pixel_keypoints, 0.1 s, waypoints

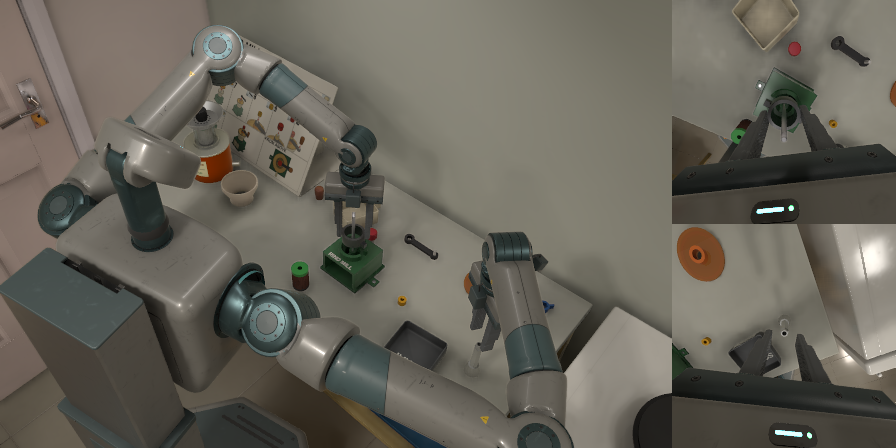R 298 227 1270, 0 69 73, 24 71 -67, 41. L 42 17 1477, 0 69 72, 99 8 -8, 55. Base. Camera 1217, 0 -69 -72

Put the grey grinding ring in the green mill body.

R654611500638645500650682500 L517460506530516506502512505 B500499500
